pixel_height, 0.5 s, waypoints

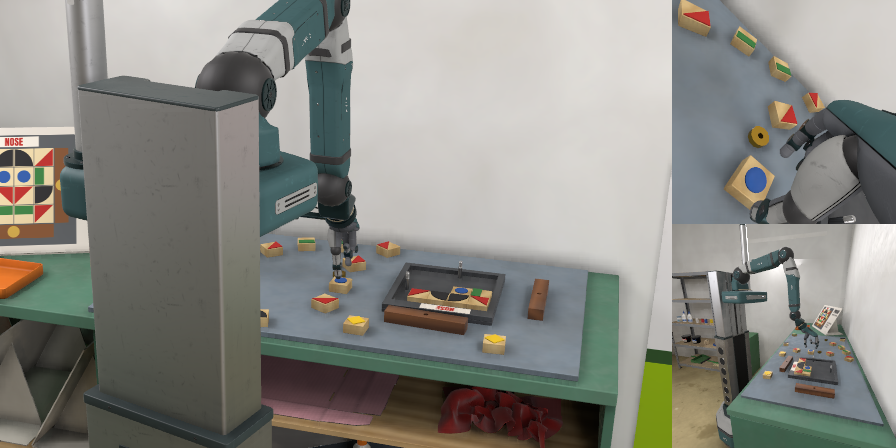R 29 755 1881, 4 100 -1, 31 0 95, 35, tips 15 12 125, 15 81 125, 7 44 74. Base. Camera 821, 1 33 94, 100 -2 0

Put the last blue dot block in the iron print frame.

R339280032500499500501t500500500i500499500m500500500 B500500500
